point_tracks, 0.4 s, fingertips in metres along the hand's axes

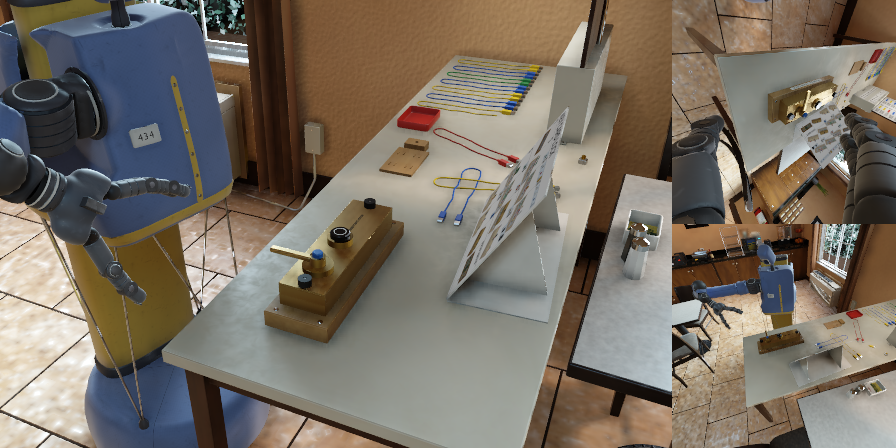R -290 25 1076, 61 38 69, 28 -92 27, 152, tips 0 -92 177, 15 90 178, -15 90 178. Base. Camera 816, -1 -85 -52
0: (88.5, 209.1, 0.993)
1: (134.4, 290.2, 1.053)
2: (171.9, 189.8, 1.099)
3 thumb: (0.000, -0.092, 0.177)
4 index: (0.015, 0.090, 0.178)
5 middle: (-0.015, 0.090, 0.178)
base: (0.000, 0.000, 0.000)

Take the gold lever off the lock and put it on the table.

0: (137.1, 204.9, 1.013)
1: (176.4, 281.8, 1.085)
2: (210.5, 183.2, 1.123)
